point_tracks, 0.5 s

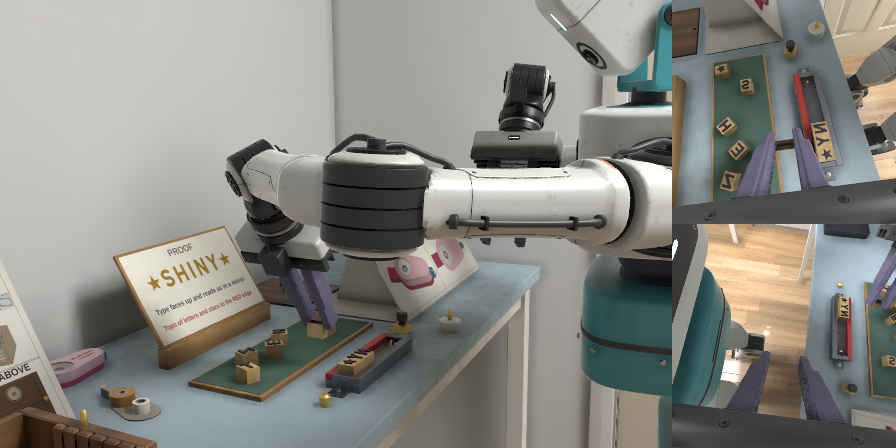R 250 18 1053, -21 94 -28, -88 -6 47, 40. L -25 132 1004, 27 76 59, 87 7 -49, 25. Base. Camera 391, -3 -98 -18
0: (513.5, 162.1, 1.087)
1: (522.2, 236.7, 1.039)
2: (482.5, 234.0, 1.068)
10: (291.4, 253.7, 0.933)
11: (331.2, 317.8, 0.992)
12: (304.3, 313.4, 1.015)
base: (0.000, 0.000, 0.000)

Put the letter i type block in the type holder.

0: (513.5, 162.0, 1.087)
1: (522.1, 236.7, 1.039)
2: (482.4, 234.0, 1.068)
10: (345.1, 260.7, 0.942)
11: (373.6, 322.0, 1.009)
12: (361.1, 320.3, 1.018)
